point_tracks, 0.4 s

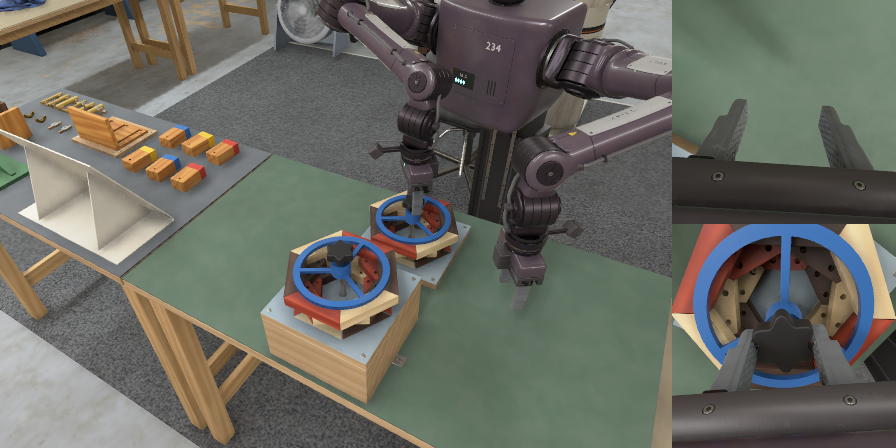R 177 -48 1102, 7 75 65, -9 -65 76, 44. L 338 128 940, 6 76 65, 5 65 -76, 60. Base. Camera 822, -5 -75 -65
0: (415.5, 157.0, 1.023)
1: (416.2, 210.6, 1.077)
2: (410.2, 193.0, 1.126)
10: (522.2, 243.9, 0.862)
11: (517.2, 305.2, 0.910)
12: (503.7, 274.2, 0.970)
base: (0.000, 0.000, 0.000)

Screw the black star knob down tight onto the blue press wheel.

0: (414.8, 157.8, 1.022)
1: (403.9, 208.0, 1.087)
2: (420.0, 197.0, 1.113)
10: (522.3, 244.0, 0.862)
11: (517.2, 305.3, 0.910)
12: (503.8, 274.3, 0.970)
